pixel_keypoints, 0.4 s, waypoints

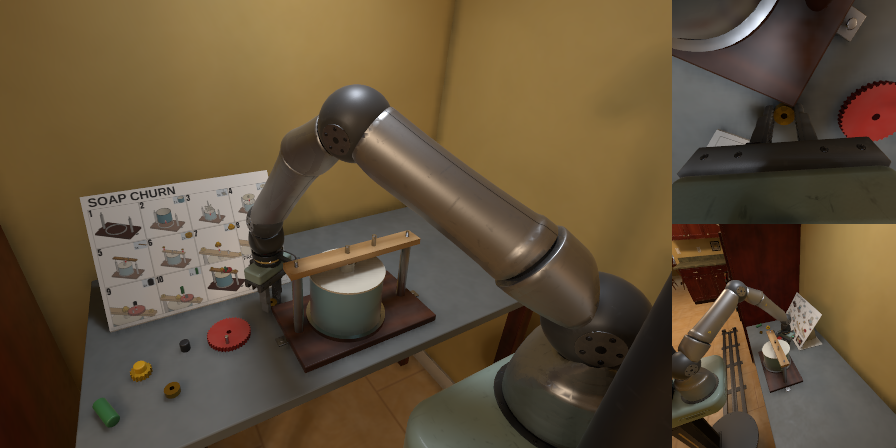R -154 188 884, -2 88 47, -53 39 -75, 26. Camera 1401, 1 -88 -47

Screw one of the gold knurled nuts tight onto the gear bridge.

R433546498439606488434612510
